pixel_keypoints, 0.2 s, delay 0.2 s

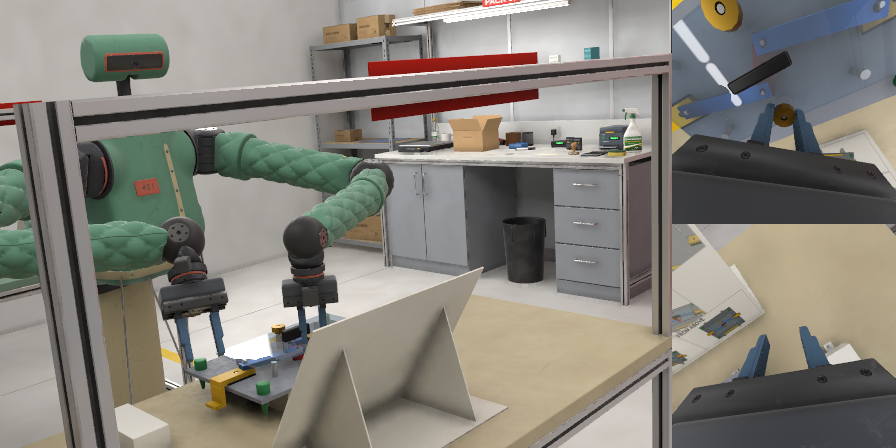R -225 218 1286, 27 90 -34, -92 14 -36, 43. L -45 231 1547, 8 98 18, 99 -9 5, 27. Base. Camera 616, -8 -98 -18

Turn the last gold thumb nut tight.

R355591500 L472581501491663501463667501 B500500500
